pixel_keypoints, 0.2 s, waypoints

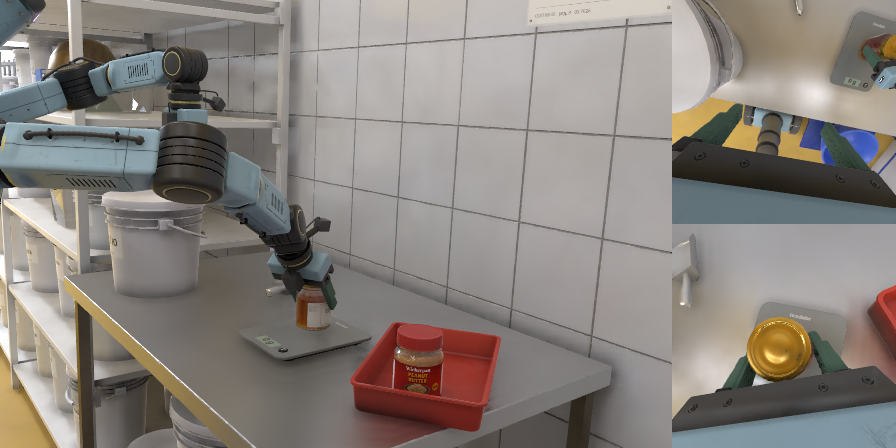R -43 149 1283, 25 71 66, 88 12 -46, 68. L -311 -116 1335, -4 98 18, 59 17 -79, 110. Camera 466, 4 -98 -18

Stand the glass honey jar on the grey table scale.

R460560502454613507502627497 L350328500
